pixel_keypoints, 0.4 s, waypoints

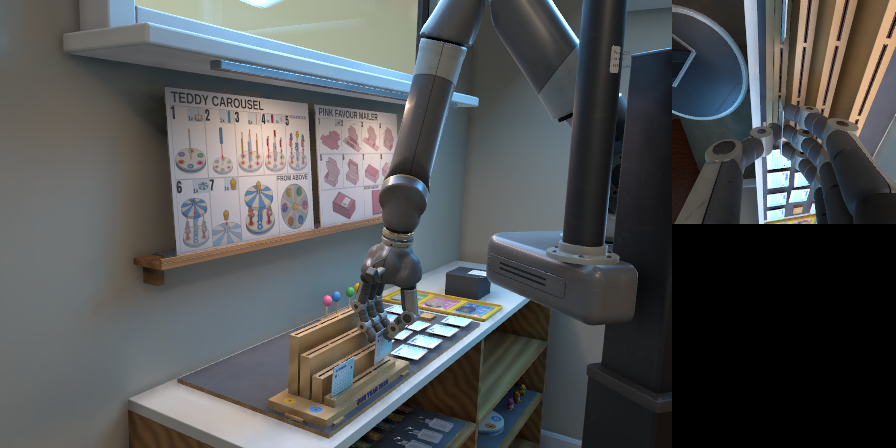R 94 204 1116, -12 95 28, -82 -25 51, 0, tips 0 -14 175, 30 6 178, 0 6 178, -30 6 178. Base. Camera 478, 3 -99 -14

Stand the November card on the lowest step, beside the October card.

R536584445533674448523669448t500507497i500496499m500495498r500496499 B500500500
